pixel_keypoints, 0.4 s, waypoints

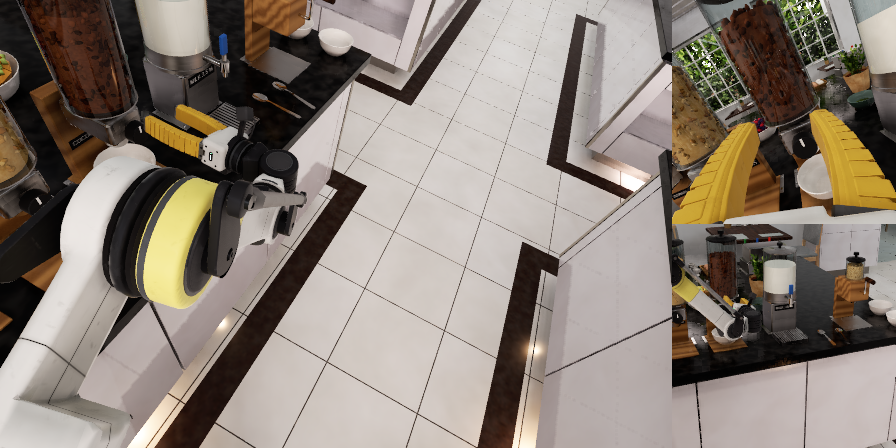R -335 -208 750, -88 -45 15, 38 -49 78, 60. Camera 1681, 17 -59 -79

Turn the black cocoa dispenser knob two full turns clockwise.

R382421582322394586348377574
